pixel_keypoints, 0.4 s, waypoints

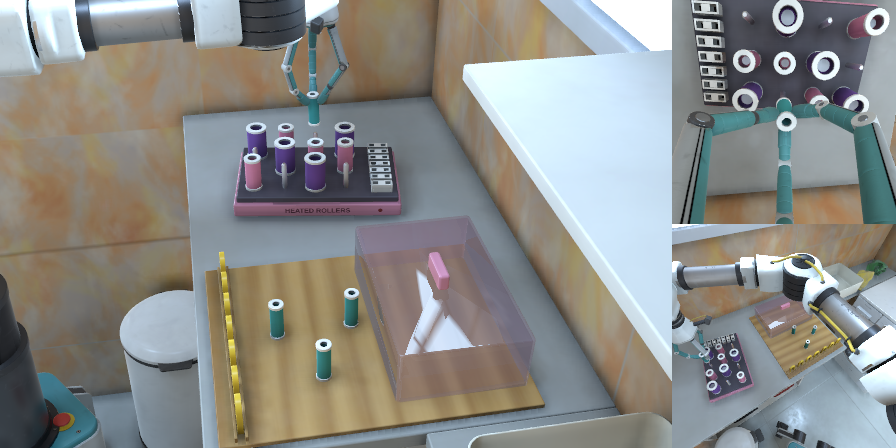R -40 -233 1531, -1 82 57, -90 -26 35, 15, tips 0 -13 199, 14 8 199, -11 7 199. Base. Camera 1678, 0 -82 -58

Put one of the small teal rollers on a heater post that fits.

R478232506483324508473321505t500510497i485492494m513493495 B500500500
